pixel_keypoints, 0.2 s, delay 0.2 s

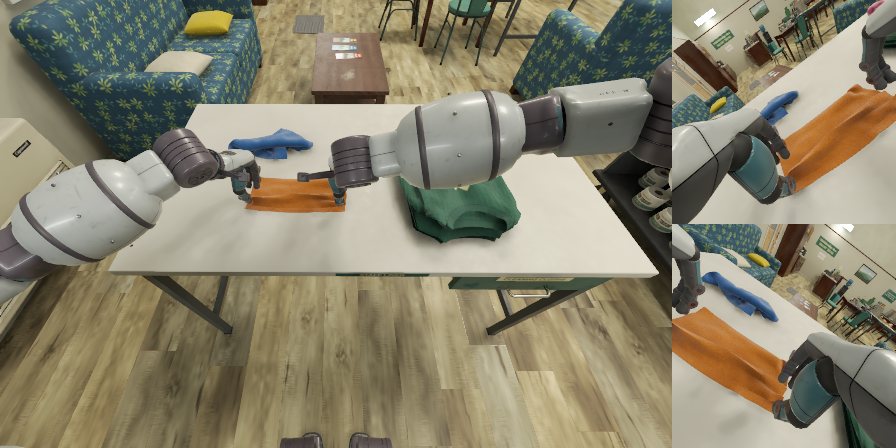R 8 -85 737, -1 55 83, -2 -83 55, 30, tips 22 33 153, 30 84 155, 6 83 155. L -239 -94 742, 1 54 84, -13 83 -54, 30, tips 21 -32 153, 30 -83 154, 6 -83 154. Base. Head 0 55. Camera 1422, 0 -57 -82

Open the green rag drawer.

R503393465502453472502436467t500499500i500499499m500500500 L396388464408449472414431467t500500500i500500500m500499500 B500500500 E500499
